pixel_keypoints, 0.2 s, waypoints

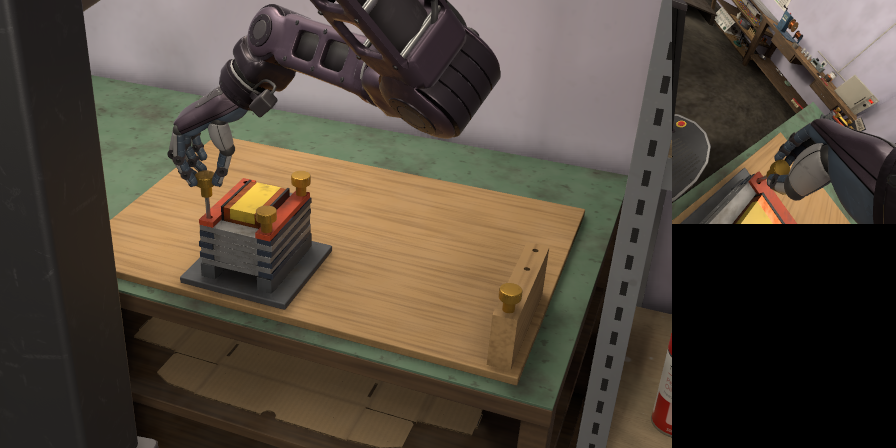R -160 -58 1142, -2 86 51, -99 -8 11, 17, tips 13 24 104, 18 52 105, 3 55 105, -11 48 102, -23 49 91. Base. Camera 700, 1 -86 -51

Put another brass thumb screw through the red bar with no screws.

R362296503378434502359433501t501512497i499493498m500494498r500501500l500501500 B500500500
